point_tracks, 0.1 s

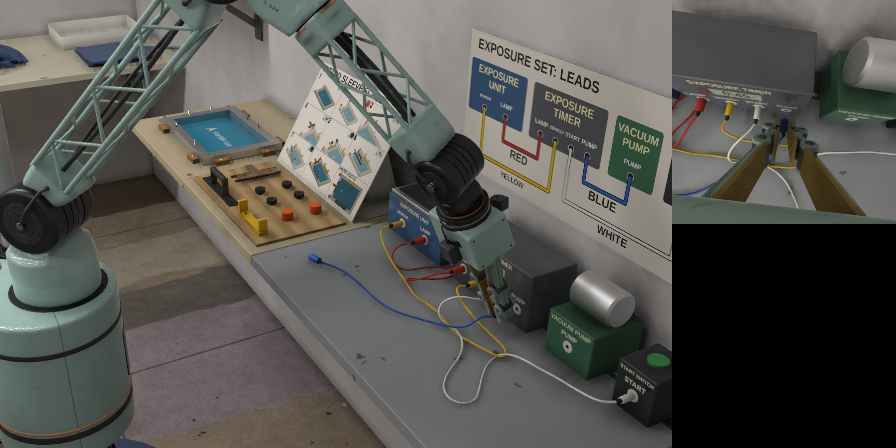R 302 153 1497, 36 72 60, 48 41 -78, 14. Base. Camera 886, 0 -89 -46
0: (481.9, 260.7, 1.425)
1: (492.2, 301.0, 1.510)
2: (503.7, 309.9, 1.484)
base: (0.000, 0.000, 0.000)

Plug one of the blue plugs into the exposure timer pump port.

0: (481.7, 260.8, 1.425)
1: (494.4, 302.8, 1.504)
2: (501.3, 308.1, 1.489)
